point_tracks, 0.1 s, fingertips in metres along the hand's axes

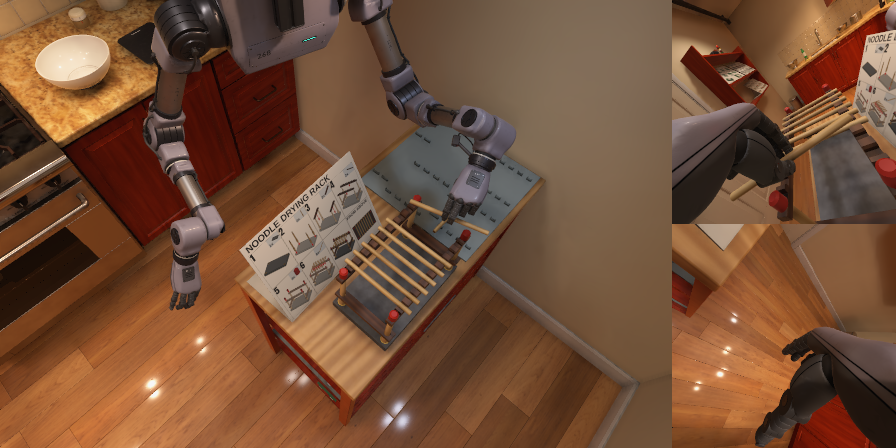R -448 175 1239, -60 29 74, 36 93 -7, 96, tips 15 -12 123, 26 105 124, 5 106 125, -16 106 122, -40 102 103. L 286 -23 1081, -17 71 68, 46 -56 69, 6, tips 15 -36 124, 21 -58 126, 5 -57 125, -12 -43 56, -28 -39 51. Base. Camera 1204, 0 -51 -86
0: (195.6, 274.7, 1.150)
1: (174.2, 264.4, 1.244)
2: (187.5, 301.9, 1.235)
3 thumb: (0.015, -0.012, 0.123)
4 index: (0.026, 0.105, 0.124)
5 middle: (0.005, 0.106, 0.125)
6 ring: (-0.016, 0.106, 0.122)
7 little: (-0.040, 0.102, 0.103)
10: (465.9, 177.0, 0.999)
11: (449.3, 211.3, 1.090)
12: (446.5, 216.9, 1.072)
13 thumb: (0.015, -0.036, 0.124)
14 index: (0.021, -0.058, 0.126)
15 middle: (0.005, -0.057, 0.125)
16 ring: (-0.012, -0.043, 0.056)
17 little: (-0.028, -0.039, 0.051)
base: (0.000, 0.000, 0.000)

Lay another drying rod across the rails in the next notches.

0: (195.5, 274.7, 1.150)
1: (174.2, 264.3, 1.244)
2: (187.5, 301.8, 1.235)
10: (457.1, 182.9, 1.001)
11: (439.9, 217.3, 1.090)
12: (436.6, 221.0, 1.076)
13 thumb: (0.017, -0.056, 0.117)
14 index: (0.020, -0.046, 0.122)
15 middle: (0.005, -0.048, 0.121)
16 ring: (-0.012, -0.042, 0.056)
17 little: (-0.027, -0.039, 0.052)
